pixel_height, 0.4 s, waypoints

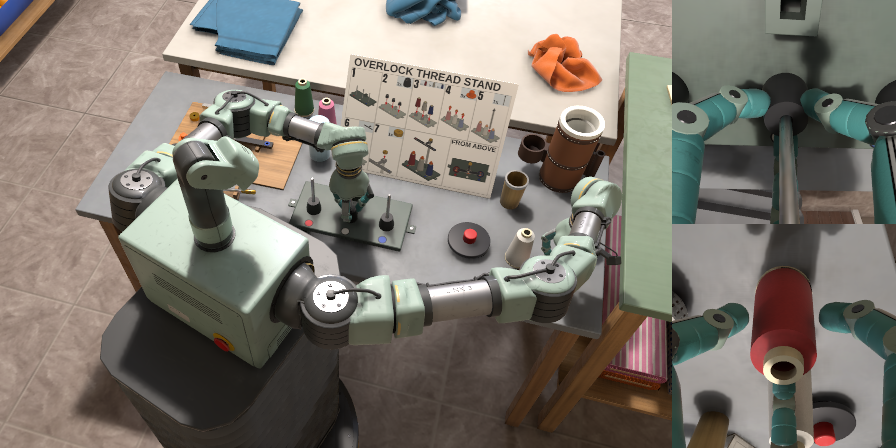R 505 1235 782, 0 100 0, -98 0 -22, 53, tips 0 -35 146, 30 17 147, -30 17 146. L 24 1271 967, 2 100 0, 95 -2 30, 24, tips 0 21 146, 17 -9 146, -18 -9 146. Base. Camera 1321, -1 81 59, 100 1 0

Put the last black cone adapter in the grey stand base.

R561262088500500500501t500500500i500500499m500500500 L349208050500500500485t500484492i486512492m514512491 B500500500
